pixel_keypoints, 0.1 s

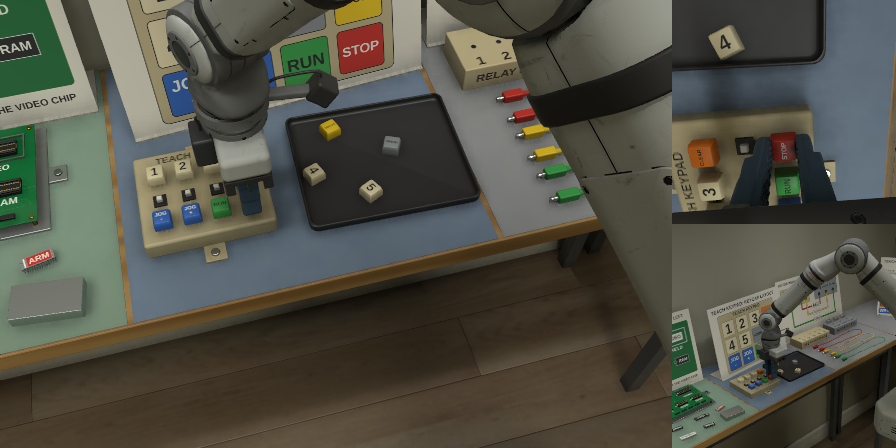R -95 -32 805, 2 57 82, 25 79 -56, 19. Camera 685, -2 -57 -82

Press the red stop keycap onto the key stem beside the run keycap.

R398343503411445496415467509
